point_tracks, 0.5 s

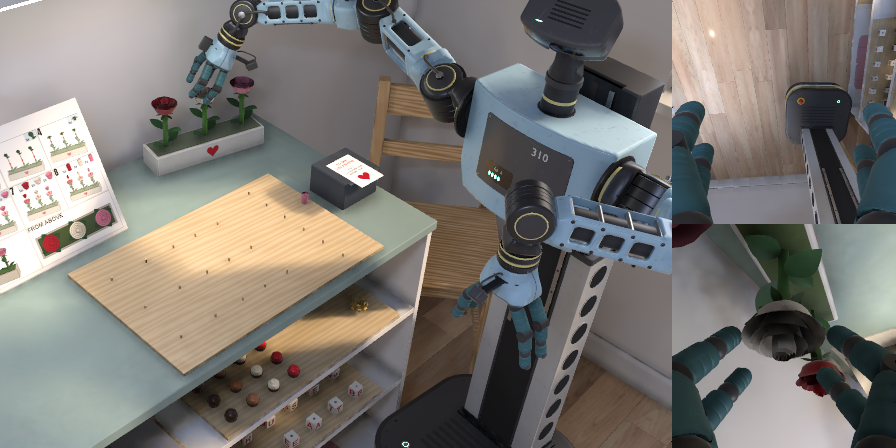R -323 -320 2074, -56 72 42, 21 61 -76, 62, tips 19 -39 131, 19 39 131, -19 35 131, -19 -35 131. L 244 158 1315, -8 79 61, -66 -50 57, 112, tips 19 66 131, 19 -66 131, -19 -66 131, -19 66 131. Base. Camera 2012, 8 -79 -61
0: (223.6, 46.6, 2.024)
1: (196.3, 78.9, 2.105)
2: (199.4, 95.9, 2.043)
3: (0.019, -0.039, 0.131)
4: (0.019, 0.039, 0.131)
5: (-0.019, 0.035, 0.131)
6: (-0.019, -0.035, 0.131)
10: (514.0, 267.4, 1.242)
11: (465.3, 304.2, 1.352)
12: (532.5, 354.1, 1.278)
13: (0.019, 0.066, 0.131)
14: (0.019, -0.066, 0.131)
15: (-0.019, -0.066, 0.131)
16: (-0.019, 0.066, 0.131)
base: (0.000, 0.000, 0.000)

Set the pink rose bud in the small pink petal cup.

0: (223.9, 38.1, 2.011)
1: (196.3, 71.4, 2.091)
2: (200.0, 88.0, 2.030)
4: (0.019, 0.038, 0.131)
5: (-0.019, 0.038, 0.131)
6: (-0.019, -0.038, 0.131)
10: (513.9, 267.5, 1.242)
11: (465.3, 304.1, 1.352)
12: (532.4, 354.1, 1.278)
